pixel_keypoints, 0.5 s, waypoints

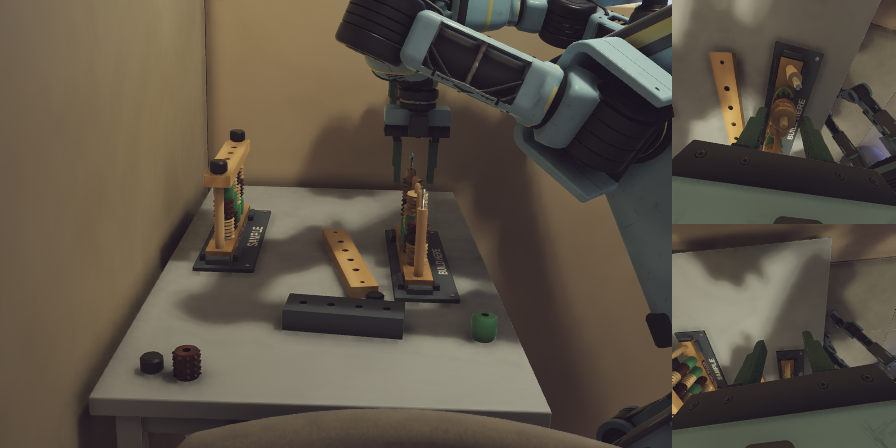R 145 -238 1645, -3 95 31, 99 -1 14, 50. L 137 -86 1434, -3 95 31, 100 3 0, 47. Base. Camera 504, 3 -95 -31

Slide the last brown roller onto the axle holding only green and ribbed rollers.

R574233500 L577276476592381478553380475 B500500500
